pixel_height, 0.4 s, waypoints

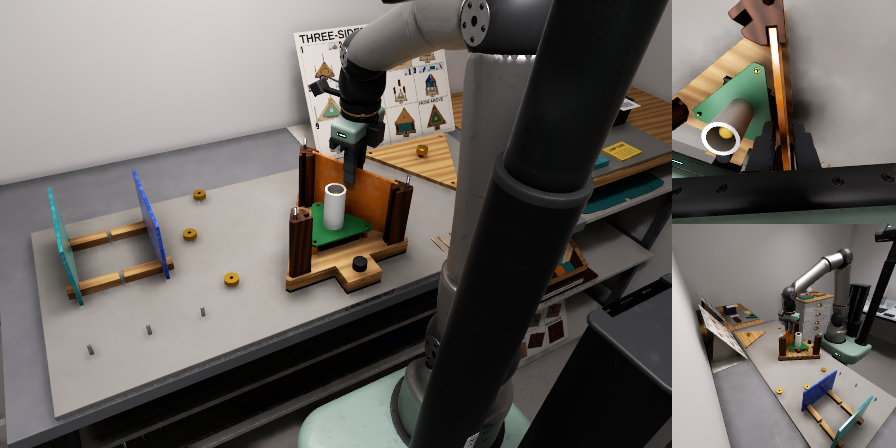R 62 514 779, 0 100 0, 52 0 85, 18. Base. Camera 660, 4 63 77, 100 -6 0

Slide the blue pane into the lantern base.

R342150198500505500500 B500500500
